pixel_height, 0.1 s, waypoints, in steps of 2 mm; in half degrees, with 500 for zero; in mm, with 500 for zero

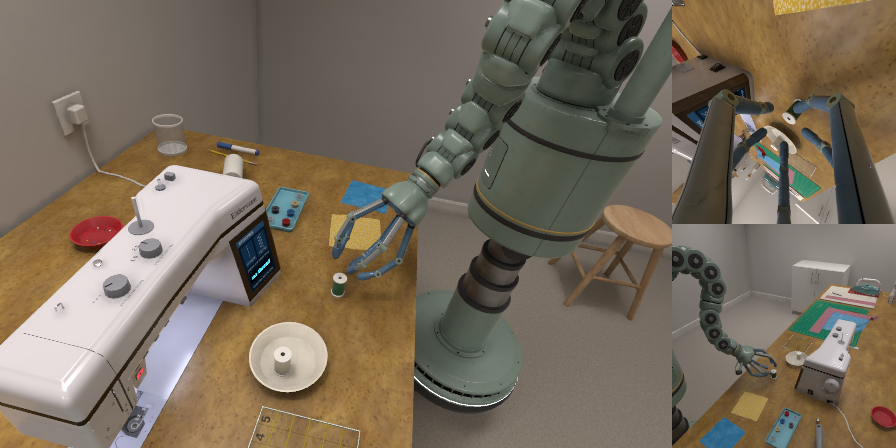R 83 515 534, -60 70 -37, 53 0 -85, 56, tips 0 -35 191, 32 -10 191, 20 28 192, -20 28 192, -32 -10 191. Camera 1347, 7 62 78, 99 -11 0

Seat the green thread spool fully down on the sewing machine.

R343275404500500500499t500501500i500500500m499499500r500499501l500500500
